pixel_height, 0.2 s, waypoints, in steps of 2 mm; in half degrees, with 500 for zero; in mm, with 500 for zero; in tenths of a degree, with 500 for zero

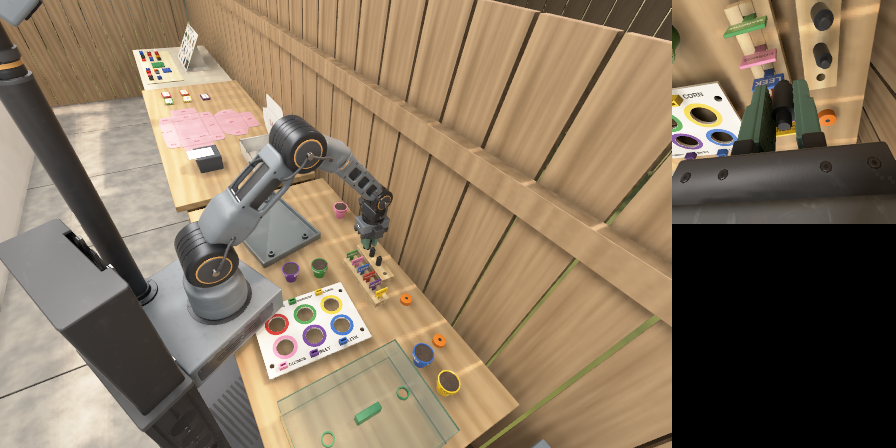R 154 752 747, 1 100 0, 90 0 43, 19. Base. Camera 1691, 4 67 74, 100 -6 0

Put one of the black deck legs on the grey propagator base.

R334231464500501501495 B500500500
